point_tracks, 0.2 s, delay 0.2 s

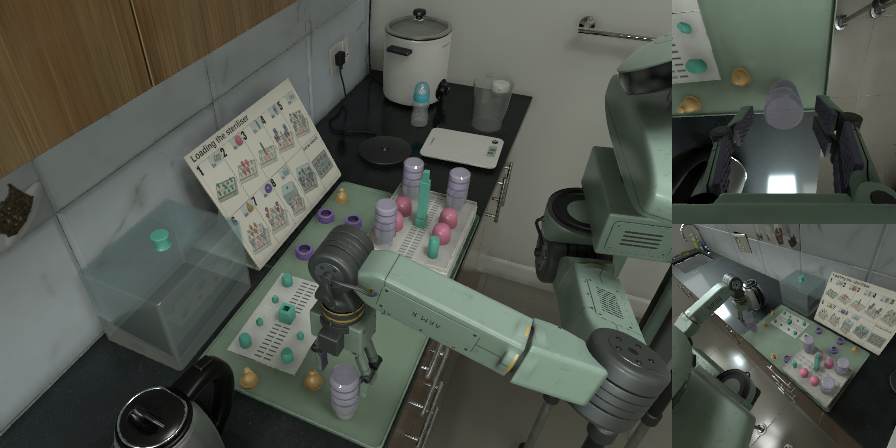R 14 235 844, 3 77 64, 88 29 -38, 70. Base. Camera 1701, -2 -77 -64
0: (342.3, 320.6, 0.767)
1: (319.1, 358.8, 0.861)
2: (368.9, 381.0, 0.826)
base: (0.000, 0.000, 0.000)

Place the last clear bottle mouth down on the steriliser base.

0: (341.9, 331.6, 0.784)
1: (319.3, 367.9, 0.877)
2: (368.1, 390.0, 0.843)
